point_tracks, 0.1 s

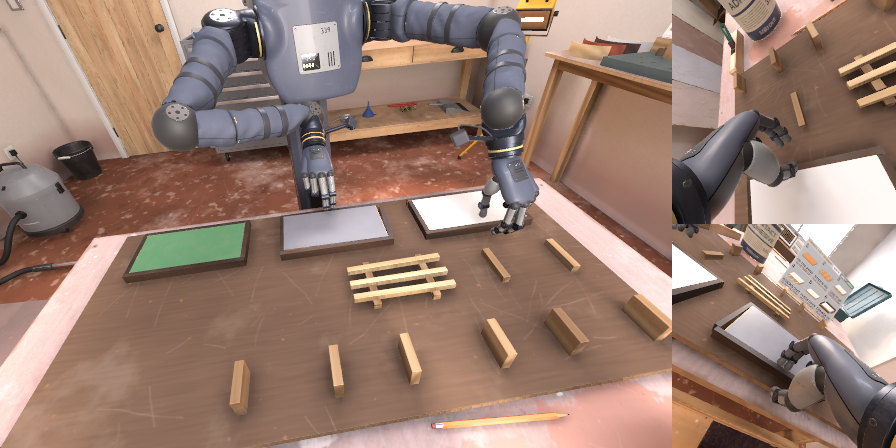R -20 -59 772, 10 90 43, 12 42 -90, 34, tips 15 22 124, 24 72 125, 7 72 126, -10 40 66, -21 39 59. L 329 -8 645, -2 65 76, -39 -71 59, 31, tips 15 -24 124, 24 -70 126, 6 -70 125, -10 -40 66, -22 -39 60. Base. Camera 482, -6 -78 -63
0: (321.5, 152.6, 0.720)
1: (326.0, 196.2, 0.797)
2: (328.0, 203.8, 0.748)
3: (0.015, 0.022, 0.124)
4: (0.024, 0.072, 0.125)
5: (0.007, 0.072, 0.126)
6: (-0.010, 0.040, 0.066)
7: (-0.021, 0.039, 0.059)
10: (517.6, 175.7, 0.554)
11: (482.4, 210.8, 0.660)
12: (499.0, 227.6, 0.630)
13: (0.015, -0.024, 0.124)
14: (0.024, -0.070, 0.126)
15: (0.006, -0.070, 0.125)
16: (-0.010, -0.040, 0.066)
17: (-0.022, -0.039, 0.060)
base: (0.000, 0.000, 0.000)

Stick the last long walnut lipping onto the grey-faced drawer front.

0: (321.9, 153.6, 0.722)
1: (326.3, 196.5, 0.800)
2: (328.4, 204.5, 0.751)
3: (0.015, 0.023, 0.124)
7: (-0.022, 0.039, 0.059)
10: (517.6, 175.7, 0.554)
11: (482.4, 210.9, 0.660)
12: (499.0, 227.6, 0.631)
13: (0.016, -0.025, 0.125)
15: (0.006, -0.069, 0.125)
17: (-0.021, -0.039, 0.059)
